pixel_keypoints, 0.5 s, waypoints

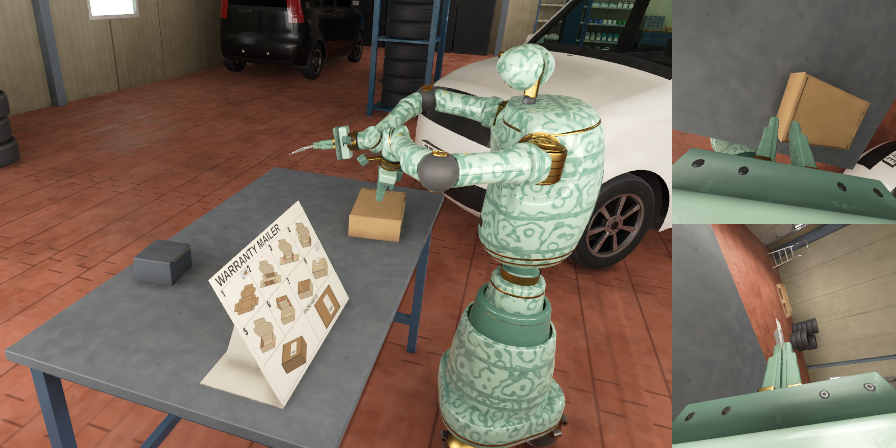R -68 -281 1822, -96 5 29, -14 -95 -28, 0. L 135 -90 1576, -17 69 70, 10 -70 71, 16. Base. Camera 1571, 4 -90 -43

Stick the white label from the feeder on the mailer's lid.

R512377500481384499480379501 L552410500542449500542461500 B459436401
